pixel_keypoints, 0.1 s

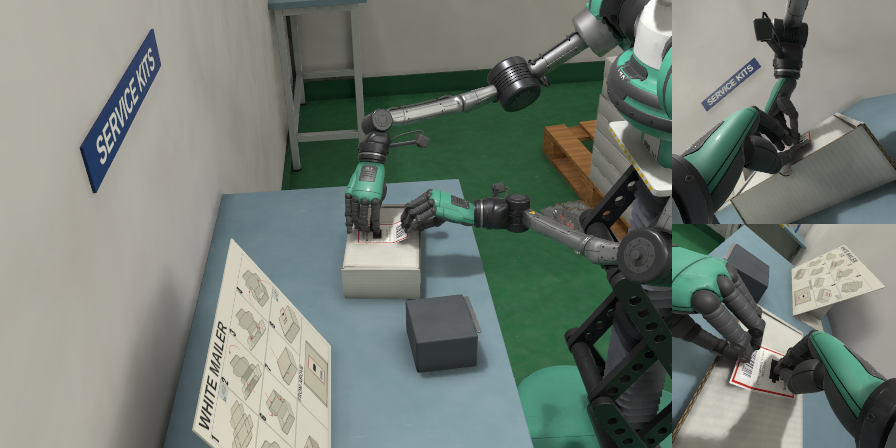R 81 7 1598, 5 87 49, -28 48 -83, 0, tips 12 49 121, 21 48 124, 2 49 124, -12 50 121, -28 87 110. L 157 0 1585, -74 51 44, 66 66 35, 4, tips 16 -37 124, 21 -56 124, 4 -56 125, -13 -52 120, -27 -54 109. Base. Camera 1830, -7 -83 -55

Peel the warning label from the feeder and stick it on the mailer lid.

R536430501538502501536509501t506523487i499485493m502493497r500501500l501500500 L618454499581511503565486496t499520499i500484501m500485500r500485501l500484500 B500500500
